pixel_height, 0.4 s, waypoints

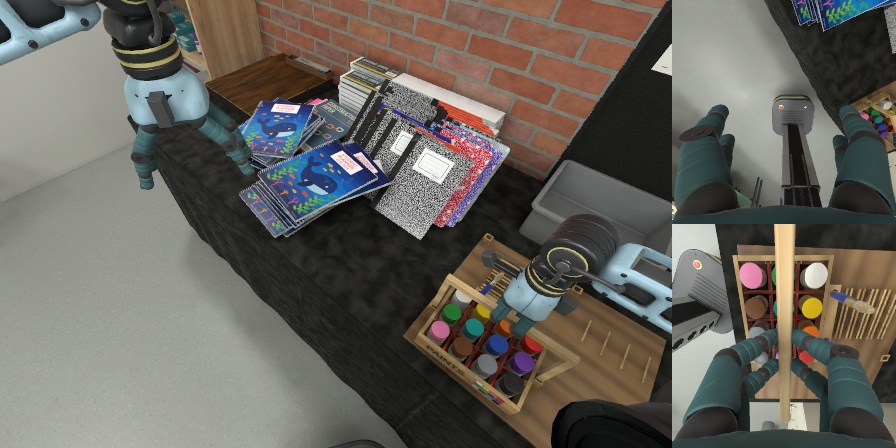R 312 557 236, 1 100 1, 66 -1 75, 8, tips 19 -11 131, 19 13 131, -19 13 131, -19 -11 131. L -192 292 343, 0 100 0, 98 0 21, 112, tips 19 66 131, 19 -66 131, -19 -66 131, -19 66 131. Base. Camera 733, 0 78 63, 100 0 0

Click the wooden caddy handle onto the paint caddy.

R506316171500500500492t500512495i500480491m500481491r500518491 L197164441500500500500 B500500500
